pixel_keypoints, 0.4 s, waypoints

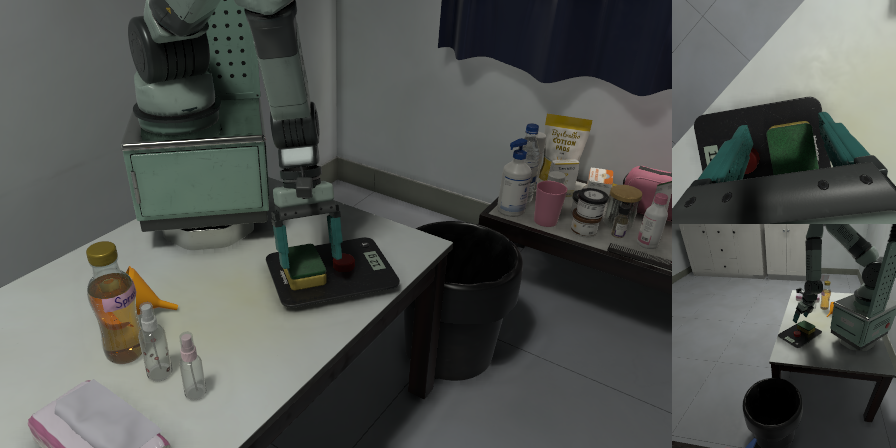R -44 55 1058, 11 97 20, -95 16 -25, 82. Camera 1099, -1 -85 -52

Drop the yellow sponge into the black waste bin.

R465455513500548513444563513
